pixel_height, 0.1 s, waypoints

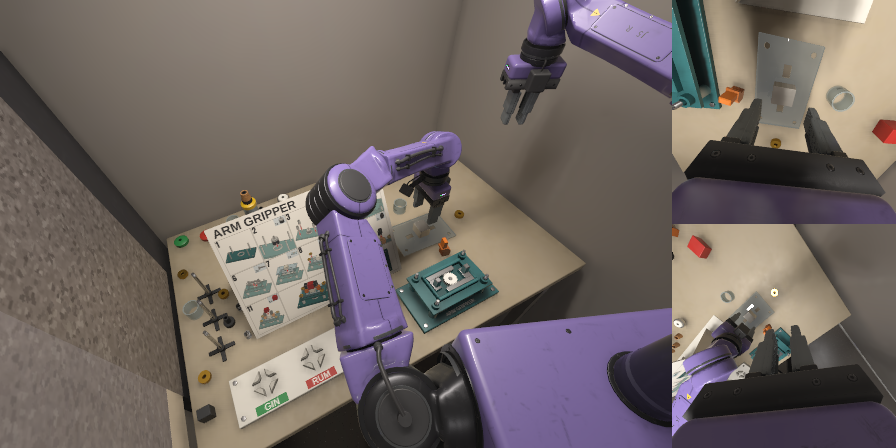R 369 394 620, 0 100 0, 99 0 -10, 21. L 206 647 577, 0 100 1, -38 0 93, 60. Base. Camera 747, -5 77 64, 100 7 0

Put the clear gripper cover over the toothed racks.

R512116352500500501500 L422219059500500499501 B500500501
